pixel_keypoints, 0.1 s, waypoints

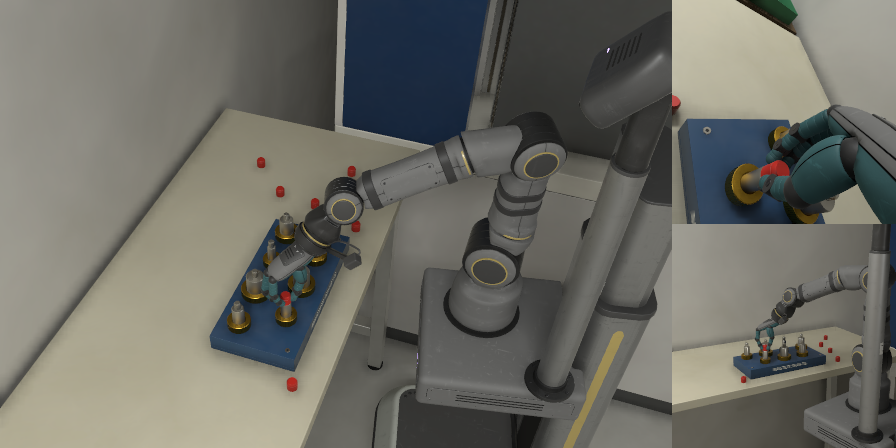R -88 129 1339, -3 72 69, -94 21 -27, 10, tips 14 26 104, 20 48 105, 6 50 105. Base. Camera 1118, 2 -72 -69

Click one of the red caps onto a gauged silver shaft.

R448541503455609502444613504t500520493i499494498m499489496
